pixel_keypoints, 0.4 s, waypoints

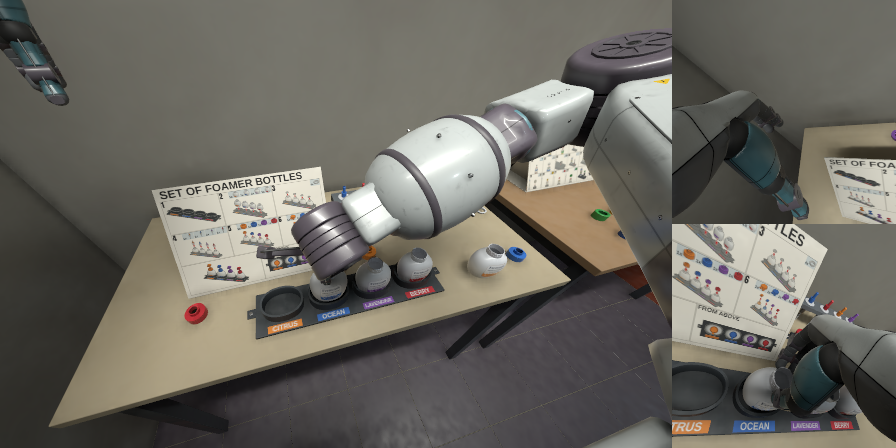R -19 107 540, 0 74 67, 9 -67 73, 32, tips 21 30 153, 34 82 155, 9 83 154. L -431 -211 338, 0 74 68, 72 47 -52, 119, tips 21 14 152, 30 -130 154, 6 -130 154. Base. Head -14 44. Camera 581, 0 -72 -69

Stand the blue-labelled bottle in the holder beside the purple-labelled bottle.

R490522527491581536492562515t501510498i499494499m500496499 L132123497217301498213280500 B500500500
